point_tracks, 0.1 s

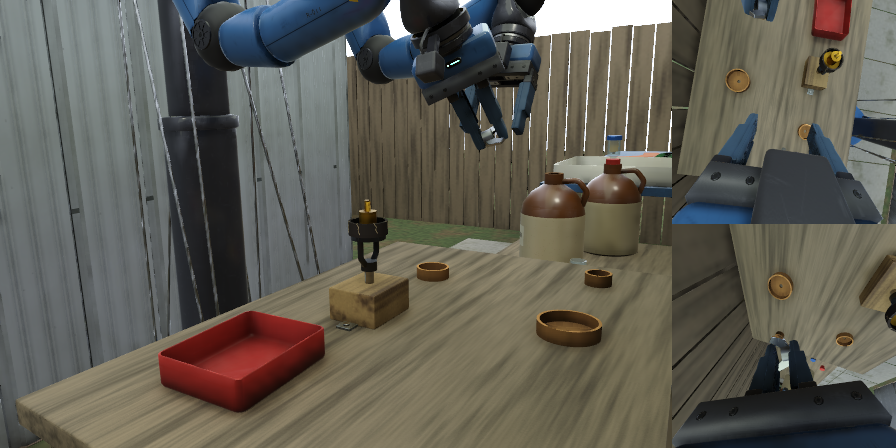R 193 -115 685, 50 77 40, -85 35 41, 18. L 242 -156 846, -25 96 -14, -80 -13 59, 72. Base. Camera 303, -4 -98 -20
0: (447.8, 46.2, 0.638)
1: (502.6, 125.2, 0.678)
2: (473.7, 137.7, 0.693)
10: (507.1, 52.4, 0.863)
11: (463.0, 122.3, 0.873)
12: (520.5, 123.5, 0.819)
base: (0.000, 0.000, 0.000)

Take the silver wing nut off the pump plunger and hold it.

0: (434.7, 49.3, 0.646)
1: (490.9, 123.5, 0.690)
2: (468.8, 135.9, 0.699)
10: (506.9, 51.9, 0.862)
11: (462.8, 122.0, 0.872)
12: (520.3, 123.1, 0.818)
